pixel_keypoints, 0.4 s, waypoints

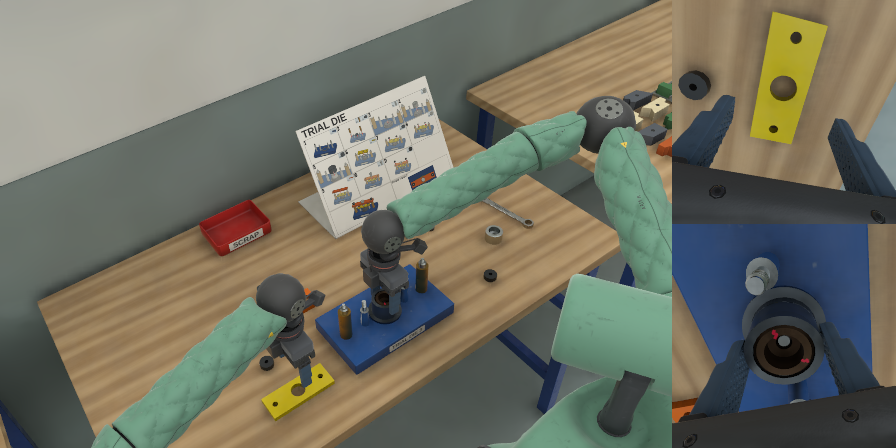R 108 168 1386, 7 73 68, 56 53 -63, 57. L -83 284 1249, 7 73 68, 57 53 -63, 78. Base. Camera 1147, -7 -73 -68

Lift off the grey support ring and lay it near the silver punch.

R547517462538564462557591466 L453622476474705478448658479 B500500500
